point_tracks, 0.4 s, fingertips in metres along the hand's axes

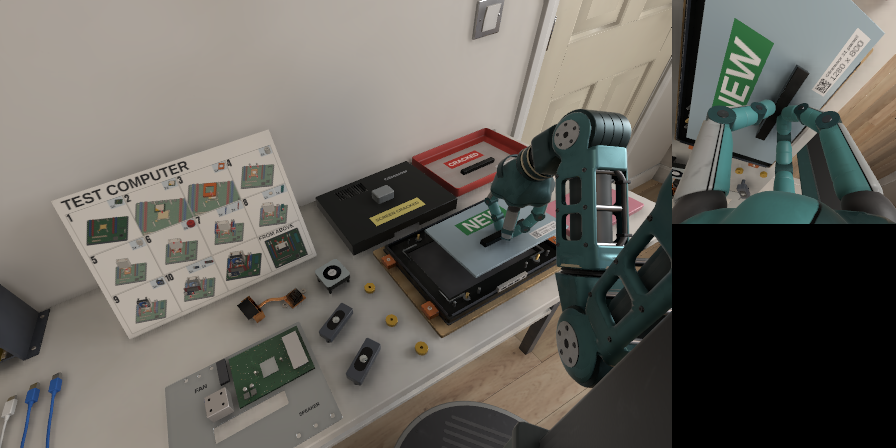R 338 14 630, 15 73 67, 43 56 -71, 5, tips 0 -21 151, 5 3 150, -5 3 151. Base. Camera 559, -13 -73 -67
0: (522.8, 179.9, 0.550)
1: (503.0, 226.7, 0.639)
2: (513.4, 234.1, 0.621)
3 thumb: (0.000, -0.021, 0.151)
4 index: (0.005, 0.003, 0.150)
5 middle: (-0.005, 0.003, 0.151)
base: (0.000, 0.000, 0.000)

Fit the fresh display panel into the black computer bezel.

0: (497.4, 195.7, 0.551)
1: (474.7, 234.9, 0.652)
2: (497.4, 253.1, 0.611)
3 thumb: (0.000, 0.012, 0.130)
4 index: (-0.029, -0.017, 0.113)
5 middle: (0.031, -0.018, 0.111)
